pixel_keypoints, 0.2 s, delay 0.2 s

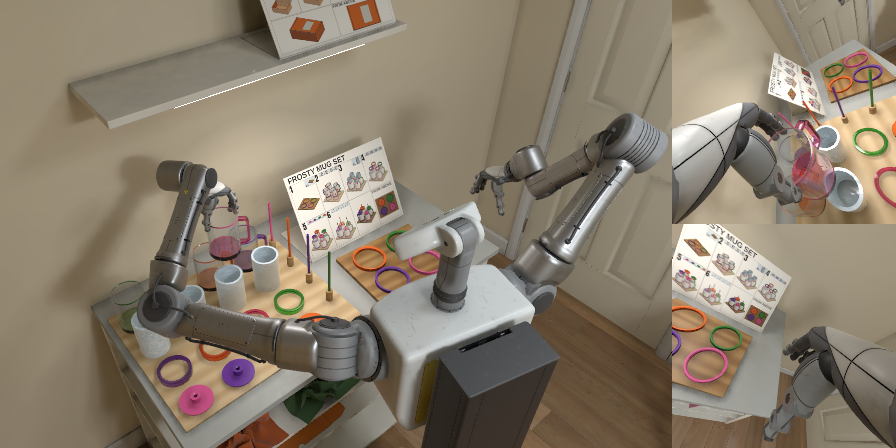R 462 -71 1720, -1 77 64, -42 -58 69, 104, tips 9 -10 133, 25 112 135, 7 113 135, -11 113 131. L -324 -16 1579, -1 76 65, -53 55 -65, 83, tips 11 -3 134, 26 -102 136, 6 -101 135, -11 -46 60. Base. Camera 1320, 1 -76 -64

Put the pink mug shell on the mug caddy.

R656415500661481500637448500 L417422501412487504429461499t500474499i499513501m500513499r500501501 B500500500
